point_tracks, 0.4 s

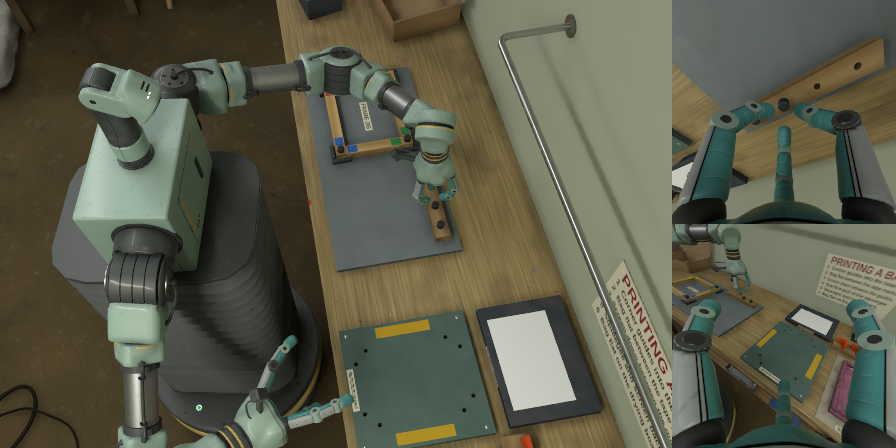R -34 270 1080, 76 -43 49, 54 84 -9, 142, tips 0 -82 147, 71 41 147, -71 41 147. L 229 -72 1503, 11 53 84, -15 -83 54, 26, tips 0 22 147, 18 -11 146, -18 -10 146. Base. Camera 1347, -6 -51 -86
0: (256.8, 424.9, 1.021)
1: (289.3, 342.0, 1.088)
2: (340.9, 424.8, 1.073)
3: (0.000, -0.082, 0.147)
4: (0.071, 0.041, 0.147)
5: (-0.071, 0.041, 0.147)
10: (433.6, 161.1, 1.402)
11: (430.4, 184.5, 1.515)
12: (435.0, 200.3, 1.490)
13: (0.000, 0.022, 0.147)
14: (0.018, -0.011, 0.146)
15: (-0.018, -0.010, 0.146)
base: (0.000, 0.000, 0.000)

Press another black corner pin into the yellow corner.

0: (256.6, 424.3, 1.021)
1: (289.0, 341.5, 1.088)
2: (340.7, 424.3, 1.073)
10: (439.3, 166.5, 1.407)
11: (433.0, 188.3, 1.522)
12: (437.7, 204.6, 1.498)
14: (0.018, -0.010, 0.146)
